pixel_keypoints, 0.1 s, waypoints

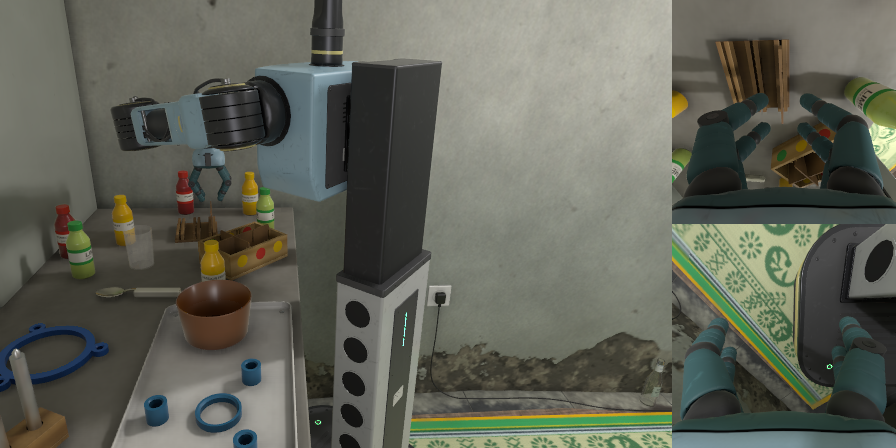R 150 420 1439, 17 96 24, -56 29 -77, 112, tips 19 -66 131, 19 66 131, -19 66 131, -19 -66 131. L -339 -80 1338, -3 93 37, 98 -5 20, 32, tips 19 24 131, 19 -24 131, -19 -24 131, -19 24 131. Base. Camera 1359, 3 -93 -38

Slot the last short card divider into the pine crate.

R544657500t500500500i500500500m500500500r500500500 L371394508386457509363458508t500501500i500499500m500500500r500500500 B500500500
